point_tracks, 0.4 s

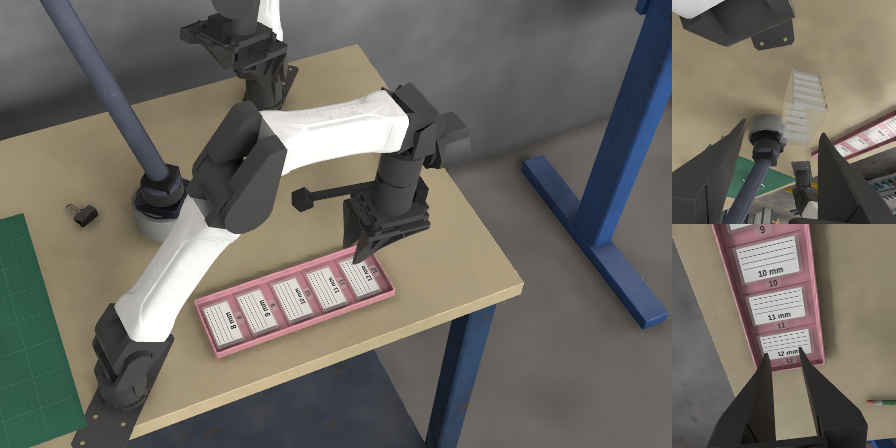R 24 37 1331, -14 67 73, -41 -71 57, 30. L -136 -232 1422, -19 79 58, 79 48 -38, 75. Camera 1127, 2 -63 -77
0: (365.1, 191.1, 1.243)
1: (359.1, 261.6, 1.316)
2: (344.4, 236.3, 1.345)
10: (257.7, -0.7, 1.352)
11: (269.9, 84.9, 1.404)
12: (223.2, 59.3, 1.440)

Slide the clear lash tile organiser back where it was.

done
